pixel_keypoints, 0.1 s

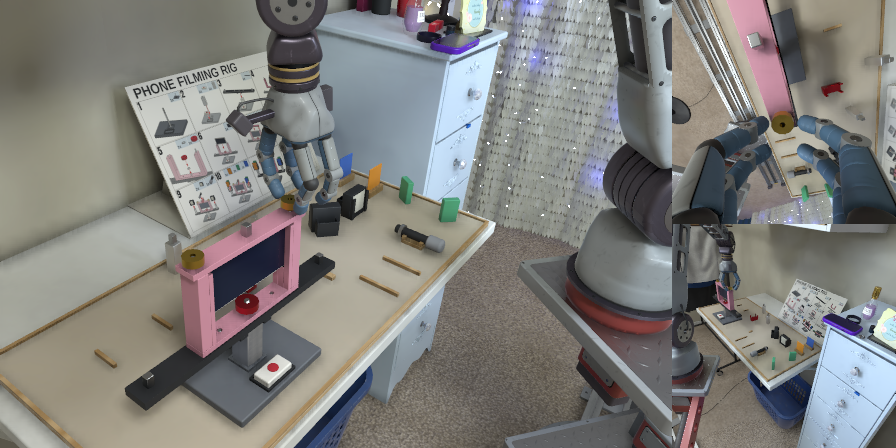R -48 -43 740, 0 81 58, -64 -44 63, 31, tips 18 -24 147, 18 23 146, -18 23 146, -18 -23 146. Base. Camera 1429, 7 -85 -52

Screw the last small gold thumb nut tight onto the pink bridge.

R458324502474453519443441492i500500500m500500500r500500500 B500500500
